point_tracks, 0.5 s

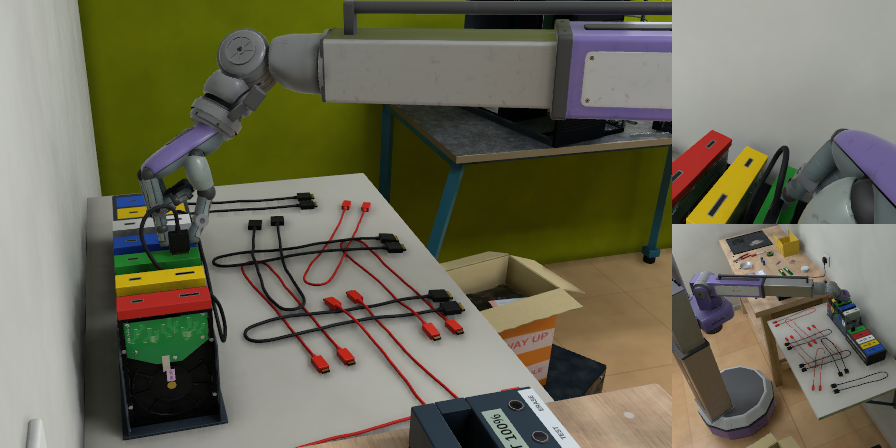R -189 12 934, 10 99 7, -95 12 -28, 2, tips 17 32 122, 17 66 123, 7 33 70, -8 29 64, -17 31 57. Base. Camera 604, 2 -90 -43
0: (166.3, 133.1, 0.925)
1: (187.2, 231.6, 0.937)
2: (169.0, 233.8, 0.931)
3: (0.017, 0.032, 0.122)
4: (0.017, 0.066, 0.123)
5: (0.007, 0.033, 0.070)
6: (-0.008, 0.029, 0.064)
7: (-0.017, 0.031, 0.057)
base: (0.000, 0.000, 0.000)

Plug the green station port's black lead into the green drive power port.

0: (168.7, 136.6, 0.927)
1: (188.1, 235.1, 0.939)
2: (171.3, 237.0, 0.933)
3: (0.022, 0.076, 0.094)
4: (0.025, 0.018, 0.098)
5: (0.007, 0.033, 0.071)
6: (-0.008, 0.029, 0.063)
7: (-0.017, 0.031, 0.058)
